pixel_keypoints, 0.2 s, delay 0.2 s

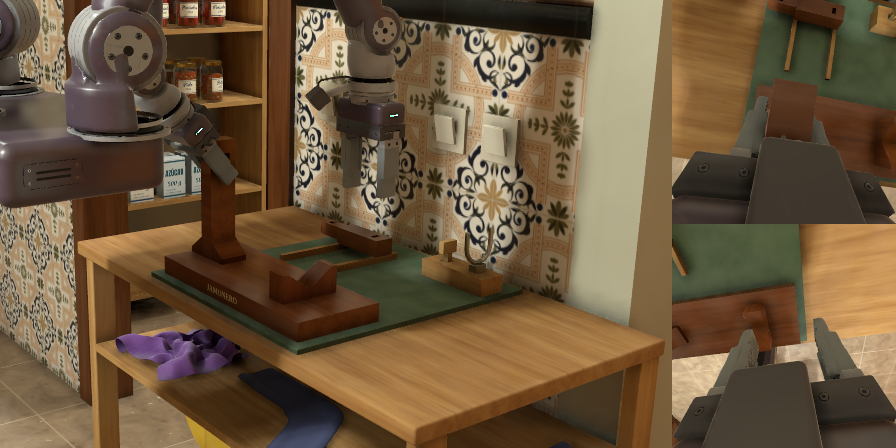R 47 -58 1521, -2 96 27, 65 22 -73, 64. L -191 -86 1724, 48 64 60, 63 22 -74, 36. Base. Camera 1445, 3 -96 -27

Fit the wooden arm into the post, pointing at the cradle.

R537333531512442528558457539 L343343500395426497372413504 B500500500
